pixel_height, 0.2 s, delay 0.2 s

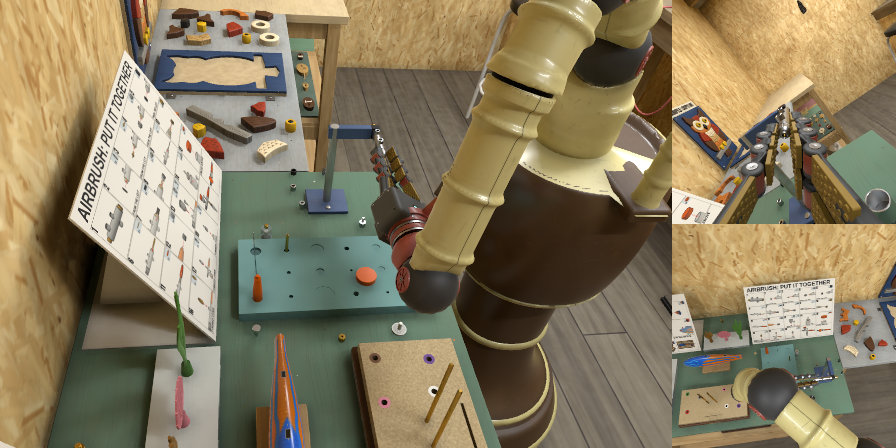R 134 542 750, -15 0 99, 81 57 13, 12. Base. Camera 713, 7 68 73, 100 -10 0

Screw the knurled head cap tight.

R383158170497500515515
